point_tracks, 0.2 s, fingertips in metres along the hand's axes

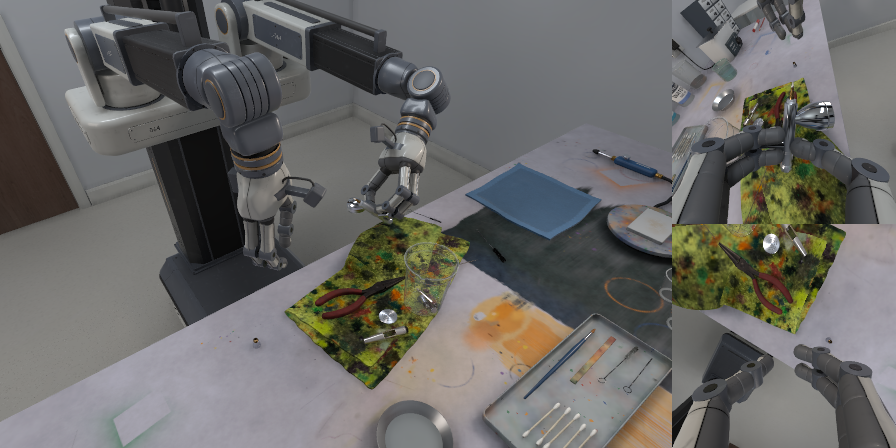R -83 36 625, 7 73 68, -32 66 -68, 22, tips 0 -20 145, 12 19 146, -12 19 147. L 73 -13 724, -38 91 -16, -56 -9 82, 5, tips 0 15 130, 12 -7 131, -12 -7 131. Camera 543, -3 -78 -62
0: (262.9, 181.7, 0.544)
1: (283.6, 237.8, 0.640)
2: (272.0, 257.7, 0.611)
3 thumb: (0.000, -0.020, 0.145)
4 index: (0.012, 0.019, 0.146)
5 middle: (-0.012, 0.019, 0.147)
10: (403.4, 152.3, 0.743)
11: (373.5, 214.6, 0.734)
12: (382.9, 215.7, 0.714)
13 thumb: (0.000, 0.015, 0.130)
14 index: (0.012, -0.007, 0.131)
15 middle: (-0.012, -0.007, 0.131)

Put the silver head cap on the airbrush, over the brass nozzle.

0: (248.8, 199.7, 0.539)
1: (268.4, 256.5, 0.631)
2: (259.7, 277.4, 0.600)
10: (403.5, 152.2, 0.743)
11: (374.3, 214.6, 0.732)
12: (382.0, 215.5, 0.716)
13 thumb: (0.000, -0.004, 0.118)
14 index: (0.012, 0.012, 0.114)
15 middle: (-0.012, 0.009, 0.121)
